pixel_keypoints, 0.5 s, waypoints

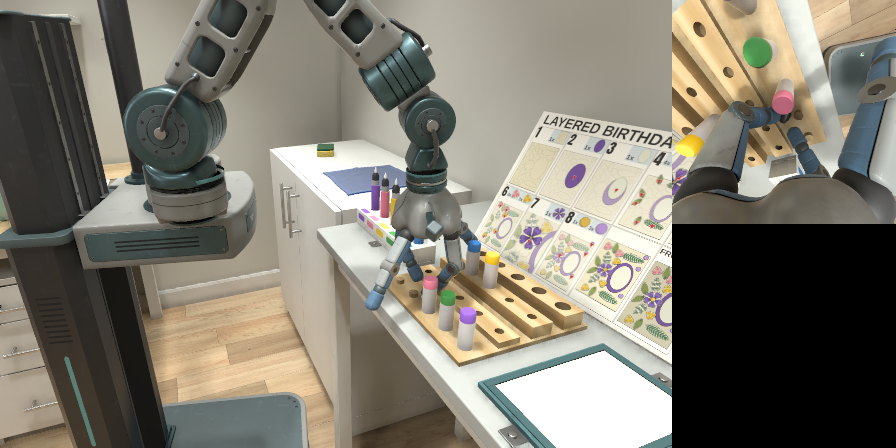R 150 87 729, 10 89 44, -65 -28 71, 21, tips 0 -20 158, 124 0 138, 0 20 158, -124 0 138. Base. Camera 406, -3 -92 -38

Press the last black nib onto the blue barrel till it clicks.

R588496511593596521584589500t500506500i500500500m500495500r500500500 B500500500
